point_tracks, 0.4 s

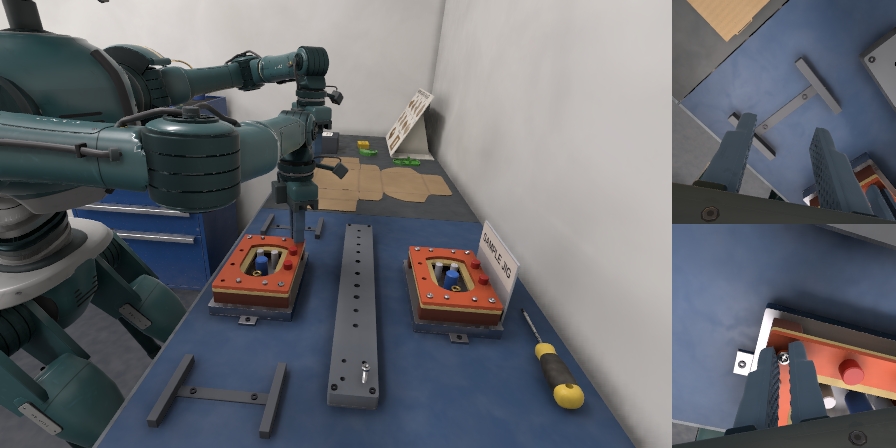R -78 21 710, -4 90 43, 41 41 -82, 9. L -62 -163 855, -4 90 43, 54 39 -75, 42. Base. Camera 1202, 4 -90 -43
0: (295.6, 176.3, 0.658)
1: (293.9, 230.4, 0.722)
2: (298.6, 236.7, 0.697)
10: (310.1, 103.9, 0.803)
11: (315.8, 158.9, 0.832)
12: (303.4, 152.7, 0.878)
base: (0.000, 0.000, 0.000)

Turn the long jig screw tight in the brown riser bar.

0: (295.9, 176.3, 0.658)
1: (298.9, 231.6, 0.718)
2: (293.5, 235.5, 0.701)
